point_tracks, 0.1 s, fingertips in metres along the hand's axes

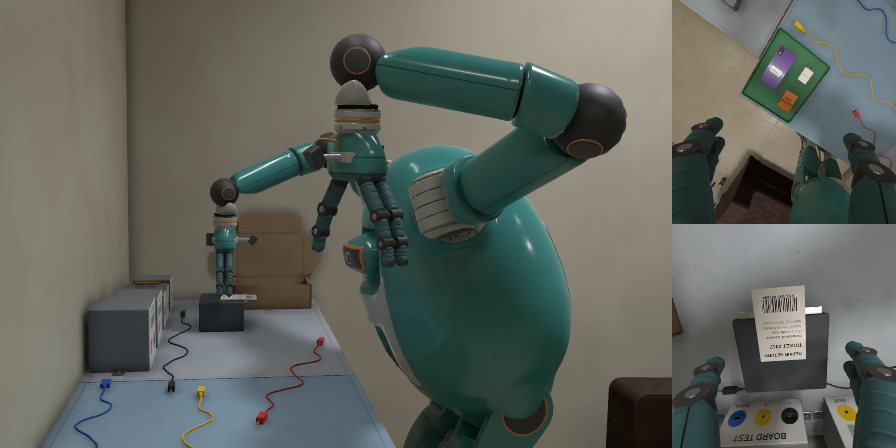R -279 154 1936, -1 99 11, 11 11 -99, 126, tips 0 -75 146, 12 74 146, -12 74 146. L 24 31 990, -2 99 11, -63 -9 77, 126, tips 0 75 145, 12 -74 147, -12 -74 147. Base. Camera 1224, 1 -99 -10
0: (223.9, 237.0, 1.923)
1: (225.0, 278.9, 2.008)
2: (223.4, 289.8, 1.864)
3 thumb: (0.000, -0.075, 0.146)
4 index: (0.012, 0.074, 0.146)
5 middle: (-0.012, 0.074, 0.146)
10: (355.6, 153.3, 0.978)
11: (318.6, 240.4, 1.046)
12: (392.8, 253.7, 0.934)
13 thumb: (0.000, 0.075, 0.145)
14 index: (0.012, -0.074, 0.147)
15 middle: (-0.012, -0.074, 0.147)
base: (0.000, 0.000, 0.000)

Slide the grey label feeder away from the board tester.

0: (222.0, 240.8, 1.925)
1: (222.9, 282.6, 2.010)
2: (221.8, 293.7, 1.866)
3 thumb: (0.000, -0.074, 0.146)
10: (355.3, 153.3, 0.977)
11: (318.3, 240.4, 1.046)
12: (392.5, 253.7, 0.934)
